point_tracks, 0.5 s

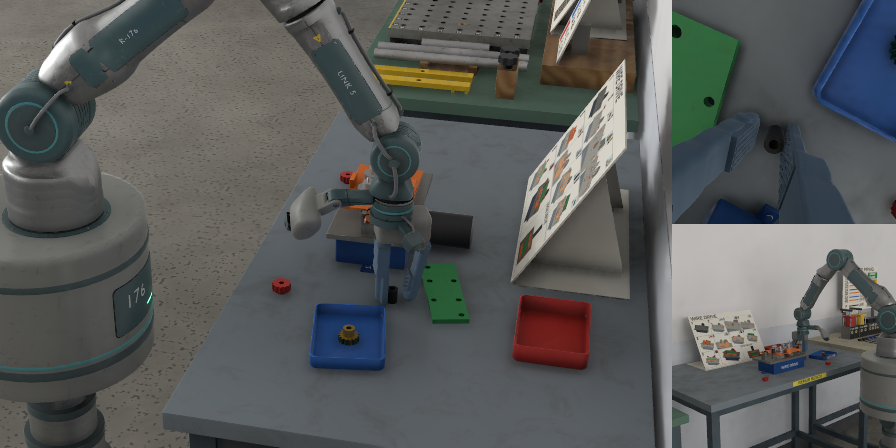R 81 112 1793, -4 89 46, -99 3 -14, 26. Base. Camera 941, 2 -89 -46
0: (390.1, 226.3, 1.738)
1: (399.5, 292.3, 1.796)
2: (371.4, 293.3, 1.790)
base: (0.000, 0.000, 0.000)

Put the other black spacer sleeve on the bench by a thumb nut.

0: (389.5, 220.7, 1.734)
1: (399.6, 287.1, 1.792)
2: (370.4, 288.1, 1.785)
